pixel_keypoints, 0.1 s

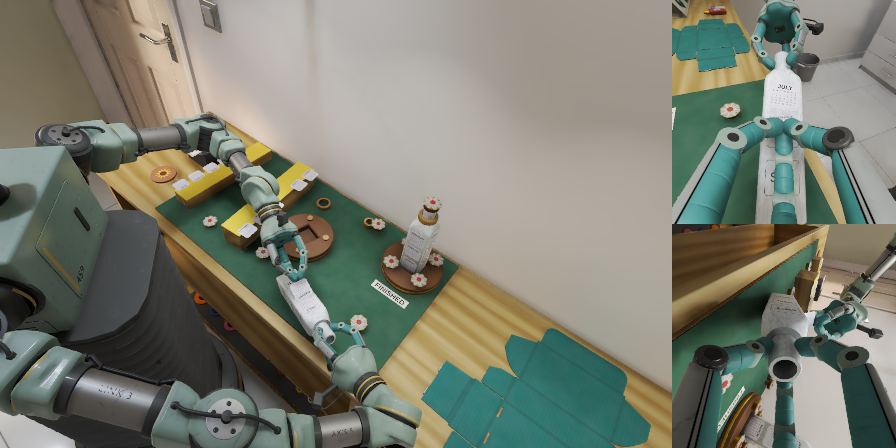R -21 241 821, -51 -38 77, 15 -92 -36, 23, tips 0 -19 146, 16 10 146, -17 11 146. L -96 121 896, 40 88 -26, -63 6 -77, 0, tips 0 7 146, 6 -4 147, -7 -4 147. Base. Camera 898, 4 -66 -75

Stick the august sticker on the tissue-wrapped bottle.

R520719501488672497490656504t502519490i475486483m525488485 L441509508454578508462575514t500496499i495504498m505502498 B500500500
